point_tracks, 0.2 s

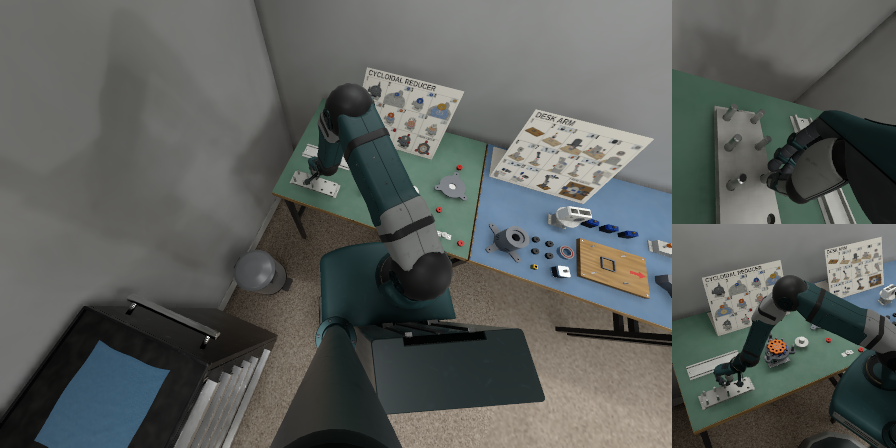R -91 -222 1024, 0 36 93, -43 -84 33, 1, tips 15 38 124, 23 53 125, 6 54 125. Base. Camera 926, 0 -36 -93
0: (312.7, 157.7, 0.912)
1: (316.0, 176.1, 1.020)
2: (314.2, 172.6, 1.027)
3: (0.015, 0.038, 0.124)
4: (0.023, 0.053, 0.125)
5: (0.006, 0.054, 0.125)
base: (0.000, 0.000, 0.000)

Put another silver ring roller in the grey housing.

0: (313.0, 154.6, 0.894)
1: (316.4, 173.7, 1.003)
2: (314.6, 170.2, 1.009)
3: (0.016, 0.044, 0.122)
4: (0.023, 0.049, 0.124)
5: (0.006, 0.052, 0.124)
